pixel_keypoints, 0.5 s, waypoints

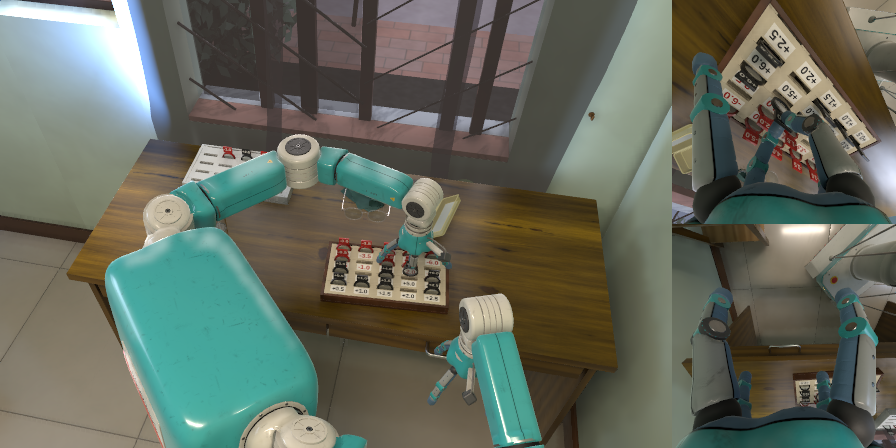R 236 289 1104, 0 67 75, -53 -63 56, 126, tips 0 -73 123, 72 0 123, 0 72 123, -72 0 123. L 178 91 1400, -1 66 75, -12 74 -66, 0, tips 0 5 124, 85 0 118, 0 -8 123, -75 0 121. Base. Camera 1197, 0 -67 -75

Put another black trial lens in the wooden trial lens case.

R637682500i500500500 L579512507t500493496i501500499m500511494r499500500 B500500500
